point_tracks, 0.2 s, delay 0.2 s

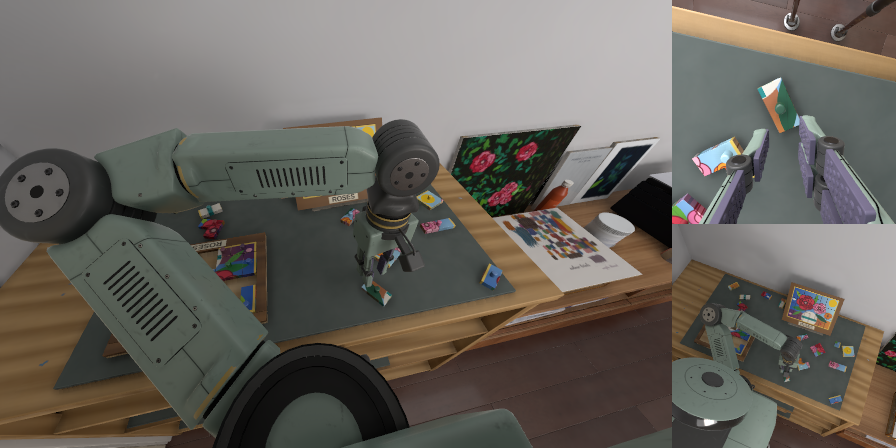R 75 90 445, -1 69 73, -92 28 -28, 28. Base. Camera 465, 0 -68 -73
0: (382.7, 227.9, 0.358)
1: (383.0, 264.4, 0.452)
2: (362.1, 272.4, 0.439)
base: (0.000, 0.000, 0.000)

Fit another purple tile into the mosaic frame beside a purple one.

0: (456.8, 225.9, 0.367)
1: (442.2, 261.6, 0.461)
2: (423.9, 269.9, 0.448)
